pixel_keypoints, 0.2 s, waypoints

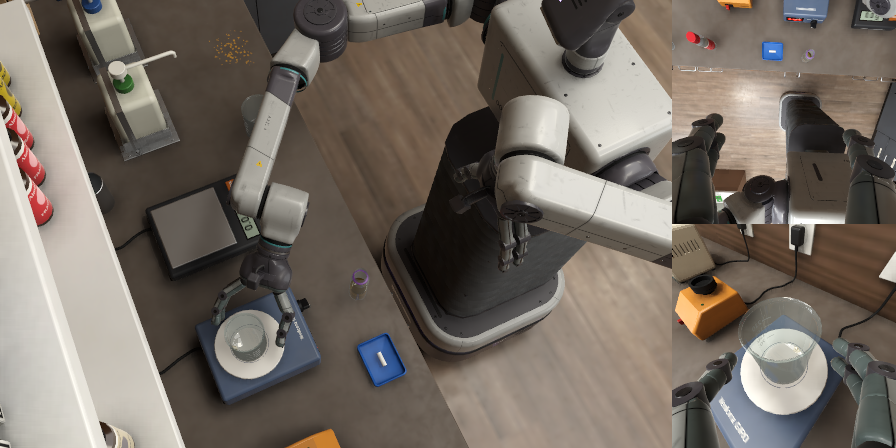R -157 188 1264, -30 91 27, -93 -34 11, 105, tips 0 -61 146, 12 61 147, -12 61 147. L 217 -10 1006, -3 39 92, -42 -84 34, 126, tips 0 75 145, 12 -74 147, -12 -74 147. Camera 1365, 3 -39 -92

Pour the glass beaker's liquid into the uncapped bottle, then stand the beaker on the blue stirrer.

R436533486452642486385605487t500497500i500502500m500502500 L668433500624427500673552500
